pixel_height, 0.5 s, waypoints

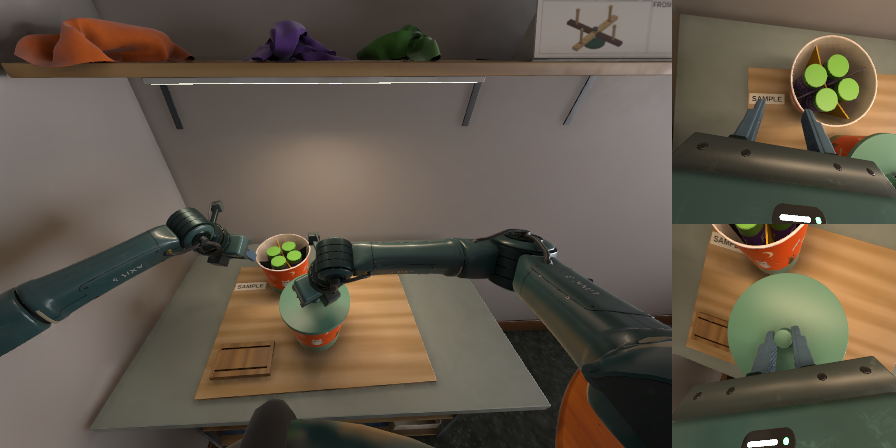R -51 460 341, -23 91 34, 83 0 56, 21. L -256 435 449, 7 85 53, 99 0 -13, 52. Base. Camera 628, 0 59 81, 100 0 0

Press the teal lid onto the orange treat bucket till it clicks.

R314292175496500498479 L241254192500500500500 B500500500
